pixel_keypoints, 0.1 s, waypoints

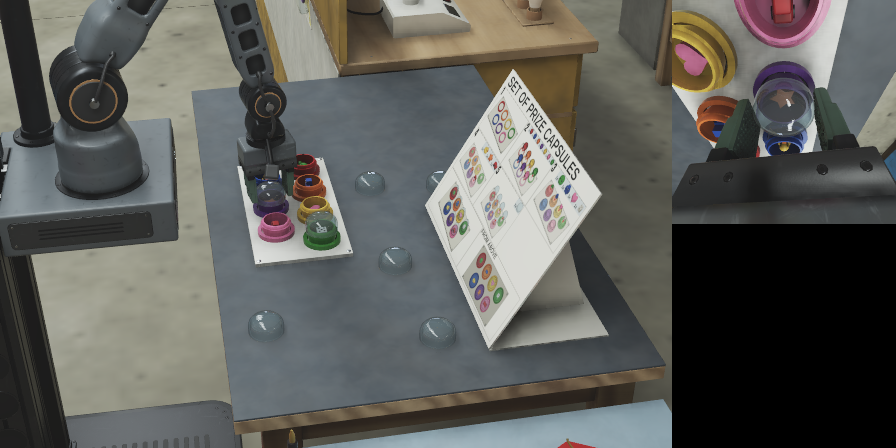R -121 -63 2012, 3 83 55, -94 21 -26, 56. Base. Camera 1084, -2 -84 -55

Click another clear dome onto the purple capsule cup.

R430361501456442501410455500 B500500500
